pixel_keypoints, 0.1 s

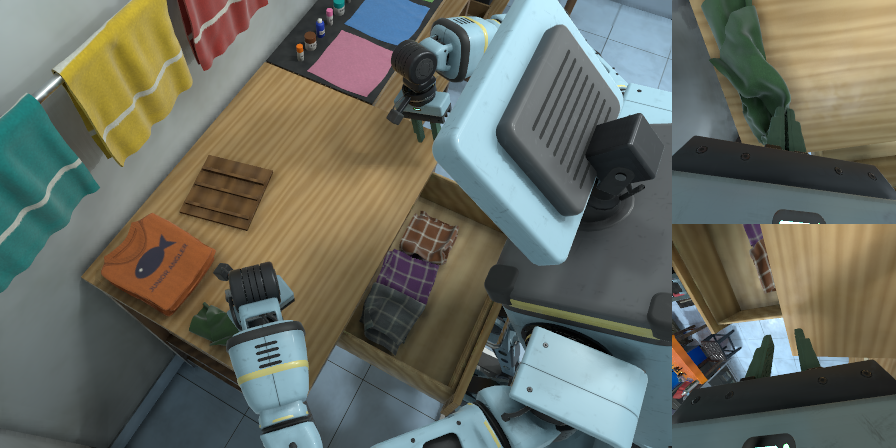R 214 -199 1156, 29 59 75, -82 -25 51, 30. L -135 186 974, -4 42 91, 78 -56 29, 2. Base. Camera 1811, -2 -48 -88

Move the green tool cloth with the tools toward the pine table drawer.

R583309500 L415619494428640495416654492 B500500500
